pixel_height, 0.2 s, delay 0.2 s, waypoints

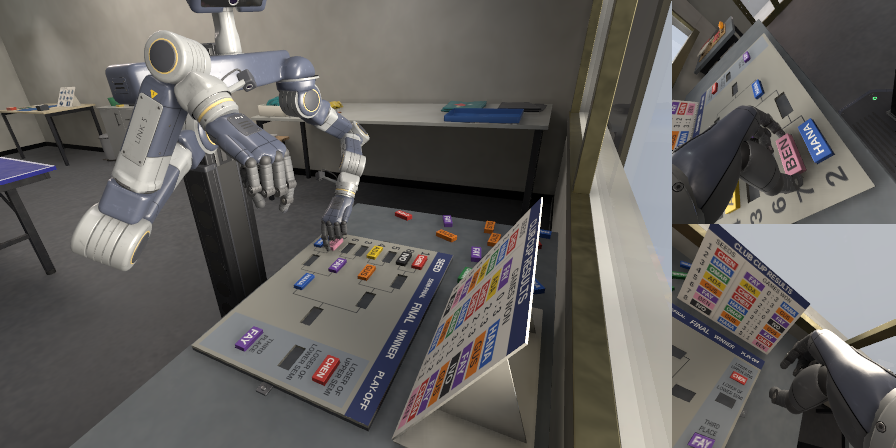R -116 211 521, 0 100 0, 87 0 -49, 17, tips 15 24 124, 15 69 125, 7 43 74, -10 40 66, -22 39 60. L -45 530 963, 0 100 0, 50 0 87, 39, tips 15 -9 125, 15 -83 125, 6 -44 68, -10 -41 61, -21 -40 55. Base. Camera 546, -3 44 90, 100 7 0

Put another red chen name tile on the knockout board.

R270201335500501500500t500501499i502499500m500500500r500500500l500500500 L333240015500498500505t500503500i500497500m500500505r500500502l500500502 B500500500
